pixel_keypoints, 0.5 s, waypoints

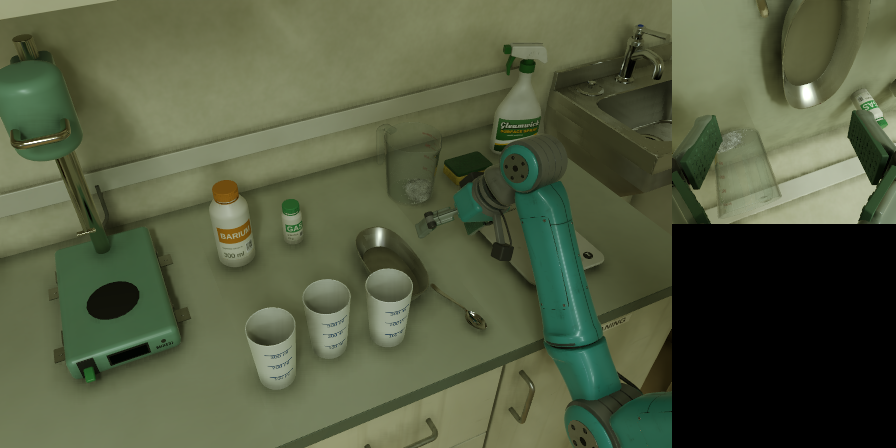R 190 12 1047, -41 43 81, -88 4 -47, 96. Camera 1661, -3 -76 -65

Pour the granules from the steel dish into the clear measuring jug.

done
